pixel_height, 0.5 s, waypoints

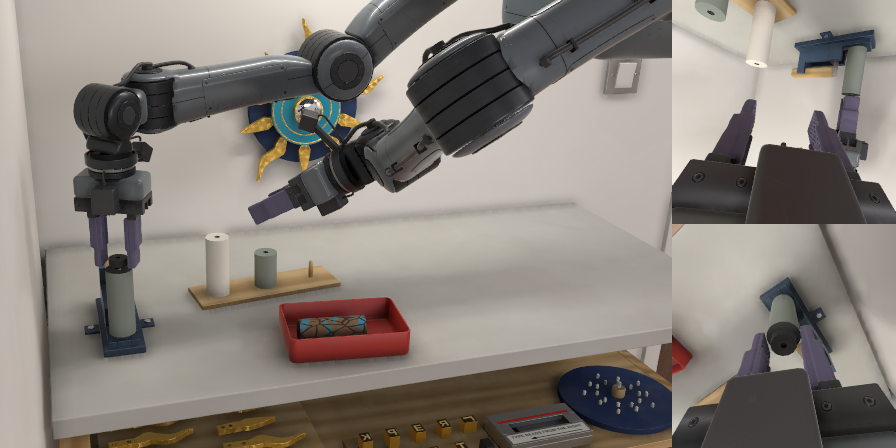R -294 466 1082, 0 100 0, -100 0 6, 36. L -85 413 1165, -79 53 31, -36 -1 -93, 58. Base. Camera 609, 1 35 94, 100 -3 0

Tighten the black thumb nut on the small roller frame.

R117255143500377499500 L269205196501500500500 B499500500
